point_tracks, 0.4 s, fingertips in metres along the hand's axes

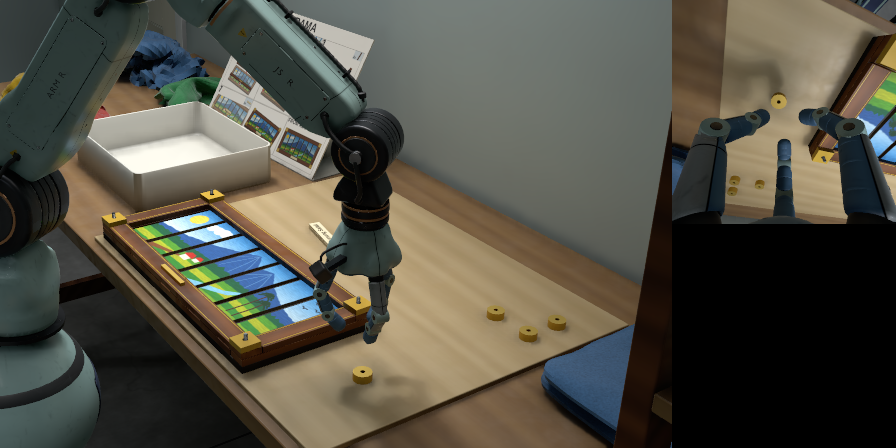R 33 129 1283, -2 89 45, -38 -42 82, 39, tips 0 -27 147, 24 14 147, -24 14 147. Base. Camera 1561, 2 -90 -43
0: (363.2, 240.5, 1.228)
1: (369.4, 332.8, 1.258)
2: (351.1, 310.0, 1.307)
3 thumb: (0.000, -0.027, 0.147)
4 index: (0.024, 0.014, 0.147)
5 middle: (-0.024, 0.014, 0.147)
base: (0.000, 0.000, 0.000)

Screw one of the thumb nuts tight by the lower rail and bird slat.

0: (363.8, 268.2, 1.242)
1: (370.4, 359.3, 1.271)
2: (352.1, 335.8, 1.320)
5 middle: (-0.024, 0.014, 0.146)
